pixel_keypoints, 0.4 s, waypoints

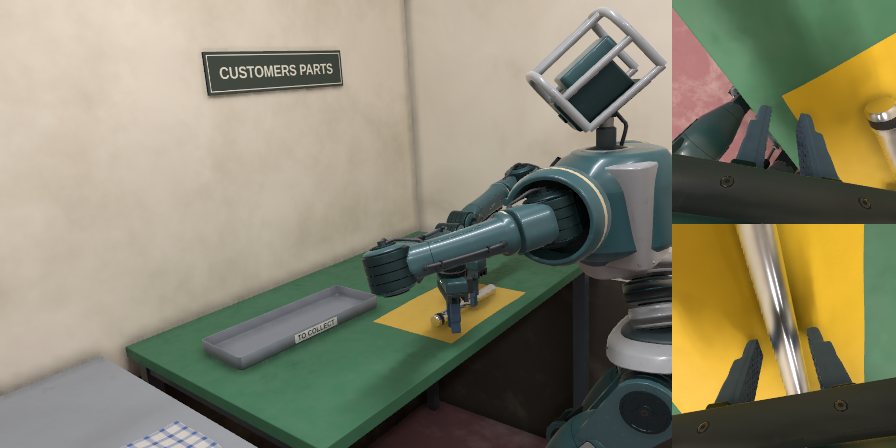R 340 200 1456, 9 97 22, 71 9 -69, 44. L 272 232 1267, 10 97 21, -2 -21 98, 25. Base. Camera 571, -10 -97 -22

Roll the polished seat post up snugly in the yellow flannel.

R641525508634589501651591515 L614574500 B500500500
